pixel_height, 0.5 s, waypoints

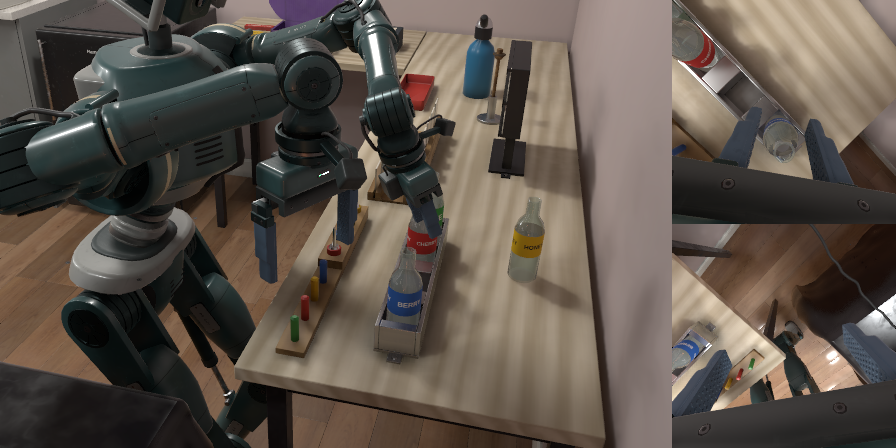R -24 429 692, 0 100 0, -71 0 -71, 110. L 155 555 990, 35 93 12, 33 0 -94, 44. Base. Camera 773, 1 49 87, 100 -2 0

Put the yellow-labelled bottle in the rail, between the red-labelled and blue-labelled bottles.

R308250345 L508194206498514509500
